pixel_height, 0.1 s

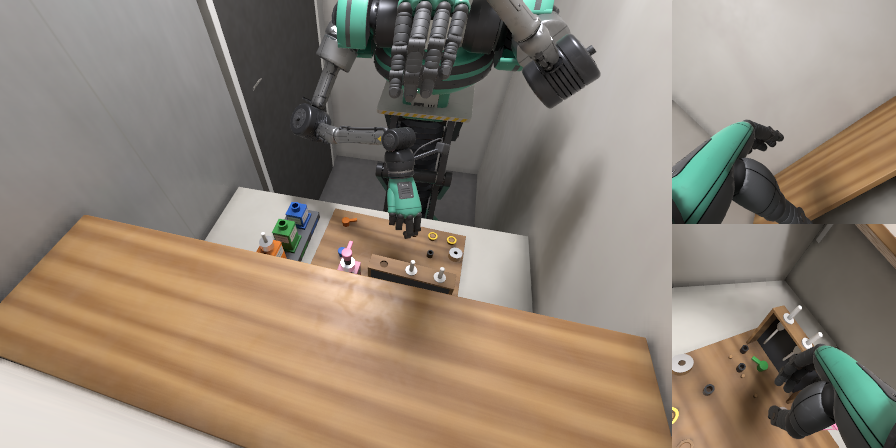R 131 689 525, 0 100 0, 10 0 -100, 24, tips 15 27 125, 23 67 125, 6 66 126, -10 40 66, -22 39 59. L 70 231 394, -14 87 -48, 24 49 83, 96, tips 15 12 123, 21 -106 124, 4 -106 125, -13 -107 122, -28 -104 102. Base. Camera 855, -6 78 62, 100 8 0

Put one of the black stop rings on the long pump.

R418233122500485499500t500499500i500500500m500500500l501500500 L405086624t500500500 B500500500
